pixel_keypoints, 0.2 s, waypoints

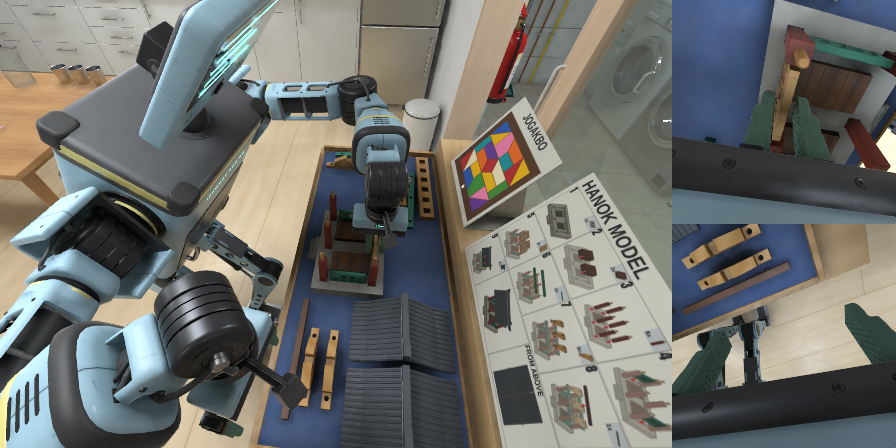R -117 223 437, 1 64 77, -28 74 -62, 110. L 94 54 723, 1 65 76, -99 -9 9, 19. Base. Camera 1506, -1 -65 -76

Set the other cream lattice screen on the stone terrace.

R395691500 L545459457531514463549516462 B500500500
